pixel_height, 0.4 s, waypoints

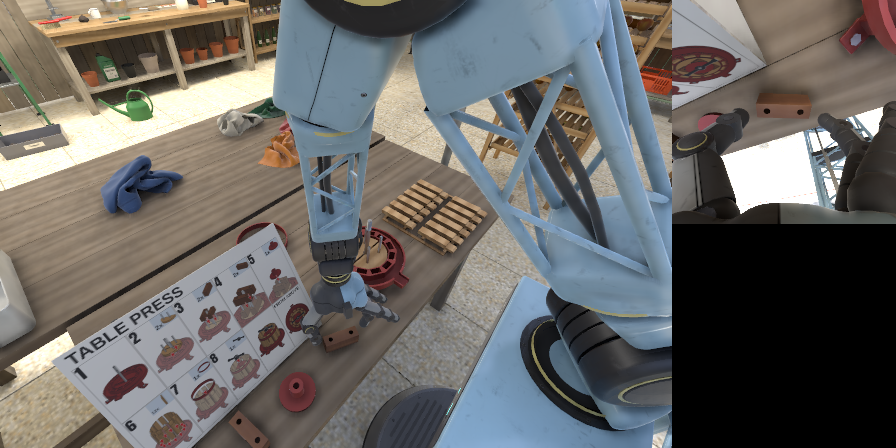R 22 677 350, 7 99 -12, 93 -3 35, 95, tips 0 -60 176, 30 124 157, 0 58 178, -30 125 157. Camera 744, 1 70 72, 100 -2 0

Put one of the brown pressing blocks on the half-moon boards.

R340336032500499500501t500500500i500501500m500500500r500500500
